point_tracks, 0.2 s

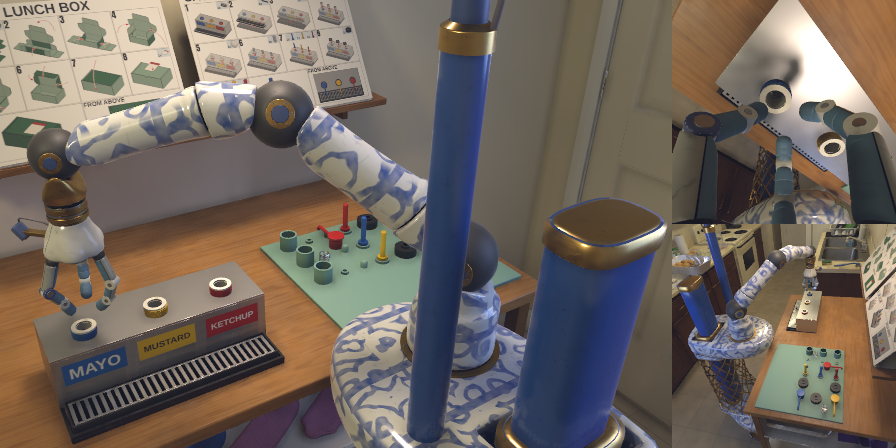R -401 121 1063, -1 88 48, 67 -35 65, 36, tips 0 -26 146, 22 13 146, -23 13 146. Base. Camera 790, 2 -88 -47
0: (71.2, 233.5, 1.006)
1: (68.5, 306.1, 1.045)
2: (100.6, 291.4, 1.081)
3: (0.000, -0.026, 0.146)
4: (0.022, 0.013, 0.146)
5: (-0.023, 0.013, 0.146)
base: (0.000, 0.000, 0.000)

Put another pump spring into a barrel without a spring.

0: (99.1, 223.1, 1.032)
1: (95.7, 294.2, 1.072)
2: (126.5, 280.0, 1.109)
4: (0.023, 0.013, 0.146)
5: (-0.022, 0.014, 0.146)
